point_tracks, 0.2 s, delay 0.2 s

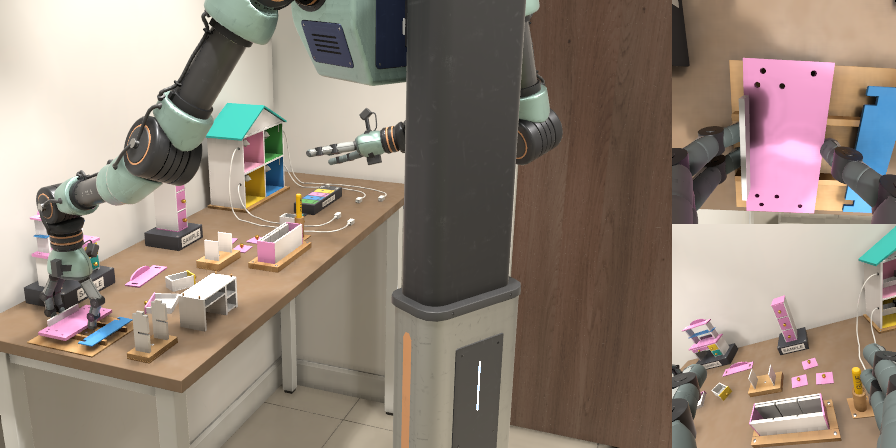R -29 -161 1888, -94 18 30, 31 -2 95, 126, tips 0 -75 146, 12 74 147, -12 74 147. L -500 182 1563, 0 95 31, 92 12 -37, 59, tips 0 38 145, 12 -38 146, -12 -38 146. Base. Camera 682, -1 -95 -31
0: (371.7, 142.8, 1.852)
1: (312.2, 151.7, 1.819)
2: (332.4, 155.5, 1.958)
3: (0.000, -0.075, 0.146)
4: (0.012, 0.074, 0.147)
5: (-0.012, 0.074, 0.147)
10: (68.1, 259.2, 1.525)
11: (91.4, 320.9, 1.548)
12: (58.6, 314.3, 1.578)
13: (0.000, 0.038, 0.145)
14: (0.012, -0.038, 0.146)
15: (-0.012, -0.038, 0.146)
base: (0.000, 0.000, 0.000)

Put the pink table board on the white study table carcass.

0: (371.7, 142.9, 1.852)
1: (312.3, 151.7, 1.819)
2: (332.4, 155.5, 1.958)
10: (67.5, 238.3, 1.518)
11: (87.7, 300.1, 1.544)
12: (61.0, 294.9, 1.567)
13: (0.000, 0.024, 0.143)
14: (0.012, -0.026, 0.145)
15: (-0.012, -0.026, 0.145)
